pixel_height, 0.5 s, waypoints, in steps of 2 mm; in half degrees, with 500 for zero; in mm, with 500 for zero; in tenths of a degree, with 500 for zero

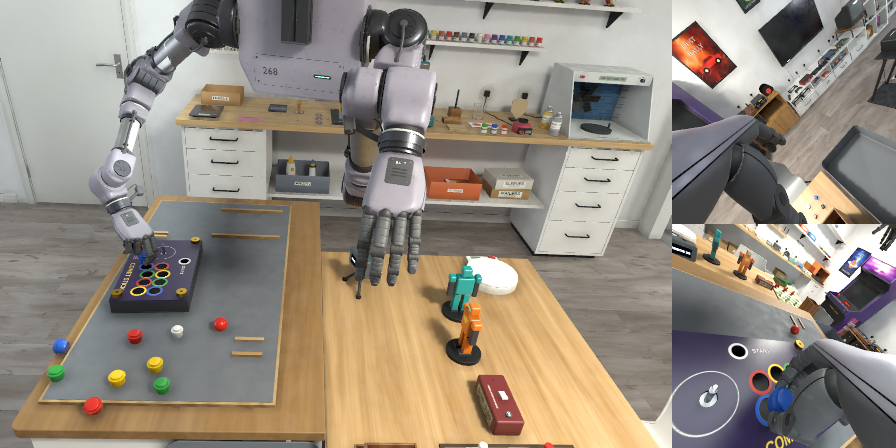R -469 756 1115, 3 100 -3, 78 -4 -62, 23, tips 15 26 124, 22 65 125, 5 64 125, -12 43 55, -28 40 51. L 79 361 580, 0 100 0, 20 0 98, 96, tips 15 12 123, 26 -105 124, 5 -106 125, -16 -106 122, -40 -102 103. Base. Camera 1723, 3 48 87, 100 -7 0

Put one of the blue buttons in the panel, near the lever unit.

R145261475496500503485t501511497i500496499m500494498r500500500l500500500 L373250681 B500500500
